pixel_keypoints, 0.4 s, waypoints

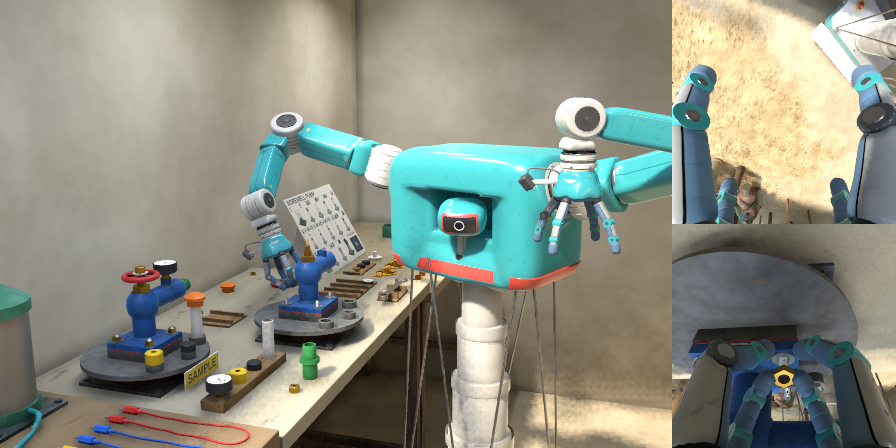R -118 150 1861, 37 93 1, 88 -36 31, 25, tips 0 -19 123, 19 0 123, 0 19 123, -20 0 123. L 416 31 1275, 2 98 19, -69 -12 71, 126, tips 0 73 123, 73 0 123, 0 -73 123, -73 0 123. Base. Camera 605, -2 -98 -19

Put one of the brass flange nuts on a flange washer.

R438523499449592499462584498t500500500i500500500m500498499r502500499 L739423500 B500500500
